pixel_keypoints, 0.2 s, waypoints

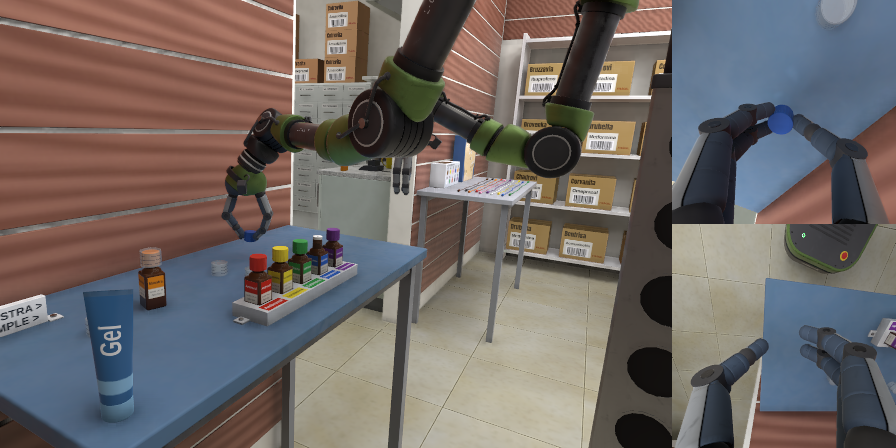R 171 -93 1131, -6 99 15, -30 13 -95, 34, tips 0 -26 145, 12 25 147, -12 25 147. L -197 19 1004, 1 97 22, -100 1 1, 17, tips 0 16 144, 12 -18 146, -12 -18 146. Base. Camera 1091, 4 -98 -22

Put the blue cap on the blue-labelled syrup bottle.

R570372500567442503564445496t500500500i500501500m500501500 L440409418437496418448495425t500488496i500510497m500512496 B500500500
